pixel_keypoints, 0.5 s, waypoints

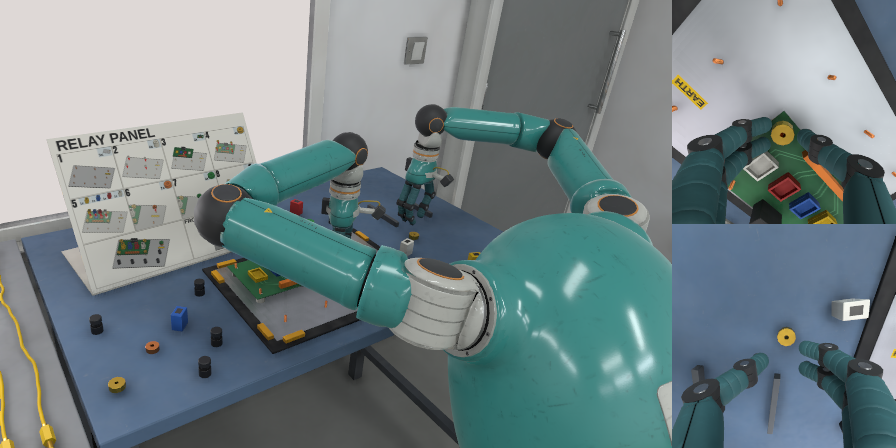R 192 -23 1302, -9 88 46, -70 28 -66, 30, tips 0 -24 146, 12 23 147, -12 23 147. L 5 72 1109, -8 89 46, -11 45 -89, 26, tips 0 22 145, 12 -20 146, -12 -21 147. Base. Camera 623, 8 -89 -46

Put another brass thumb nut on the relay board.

R585416500585479502570490498t500500500i500500500m500500500 L507474501512558509491545494t500499500i500500500m500500500 B500500500
